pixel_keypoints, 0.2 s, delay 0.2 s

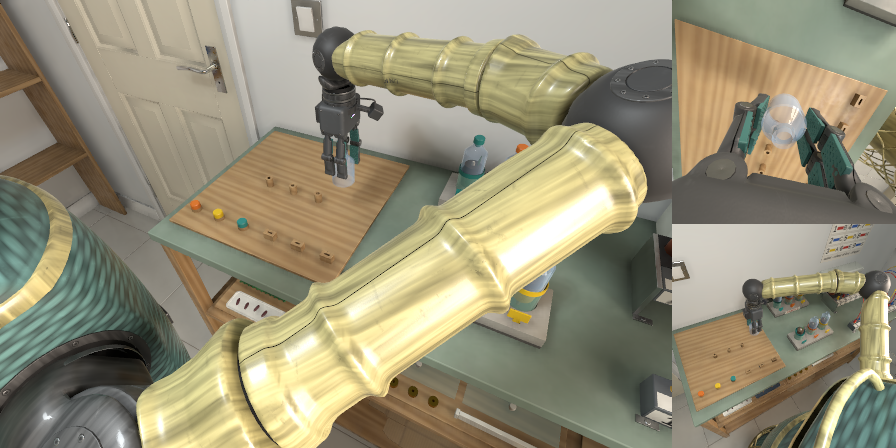R 15 -137 818, 6 70 71, -47 64 -60, 49. Camera 627, -5 -71 -70

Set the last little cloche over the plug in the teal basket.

R539346400543414410531439410
